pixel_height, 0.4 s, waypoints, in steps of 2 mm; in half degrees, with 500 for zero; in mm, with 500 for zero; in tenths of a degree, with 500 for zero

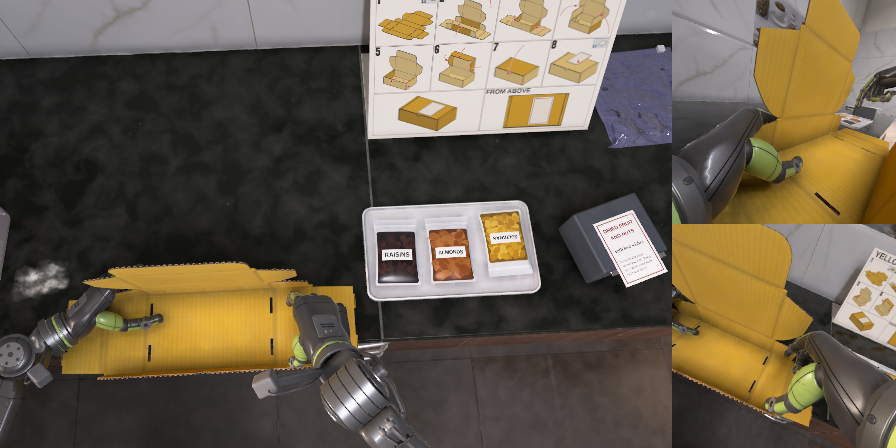R -58 891 140, -33 94 0, -7 -2 100, 50, tips 15 2 125, 15 91 126, 6 43 74, -10 40 66, -22 39 60. L -294 974 200, 87 49 7, -21 48 -85, 40, tips 25 -23 124, 21 -79 126, 4 -77 125, -13 -71 122, -27 -74 109. Base. Camera 1842, 1 94 33, 100 -1 0

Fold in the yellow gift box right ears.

R323292459496502520501t500500500i500500500m500500500r500500499l501500500 L158304429500500501506t490507501i500503499m500500500r500499500l499500500 B500500500
